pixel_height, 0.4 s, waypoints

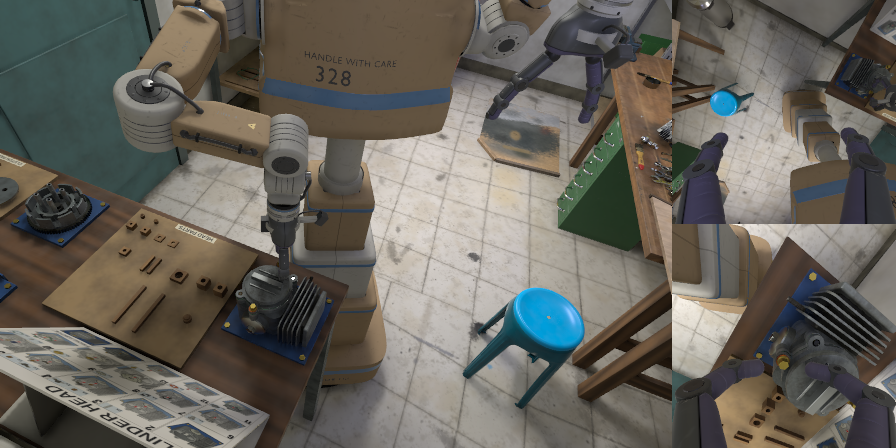R -44 694 505, -2 100 -6, 18 -6 -98, 41, tips 0 -29 130, 0 29 130. L 341 305 527, 0 100 0, -100 0 -9, 126, tips 0 75 146, 0 -74 147. Base. Camera 790, 8 74 67, 99 -10 0

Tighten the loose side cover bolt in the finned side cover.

R281252126500461500499t500500500i500499501 L540112485500500500500
